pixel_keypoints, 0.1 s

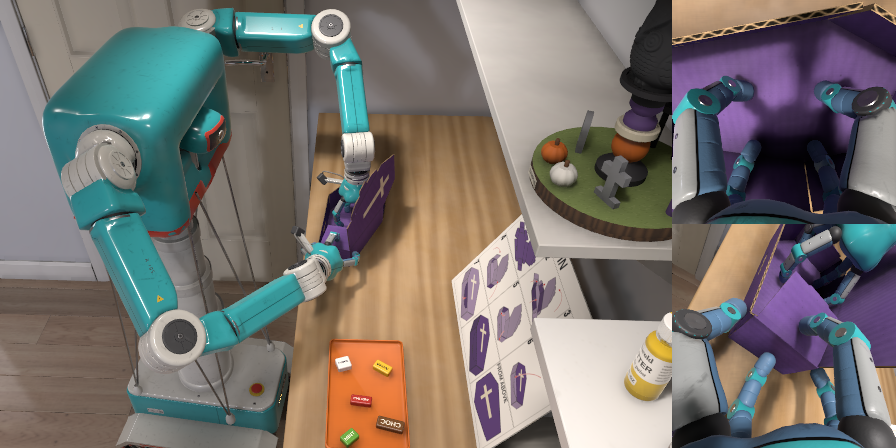R -3 61 1375, 27 -24 93, 95 21 -23, 82, tips 0 -49 123, 26 0 125, 0 47 123, -21 0 122. L 50 -14 1506, 0 75 66, -48 -58 66, 70, tips 0 42 123, 41 0 123, 0 -42 123, -42 0 123. Base. Camera 998, 1 -75 -66

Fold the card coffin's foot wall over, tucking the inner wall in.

R483556502479531503518544504t500500500i500500500m500500500r496500502 L520437504511480503527508506t500500500i504500501m500500500r501500500 B500500500
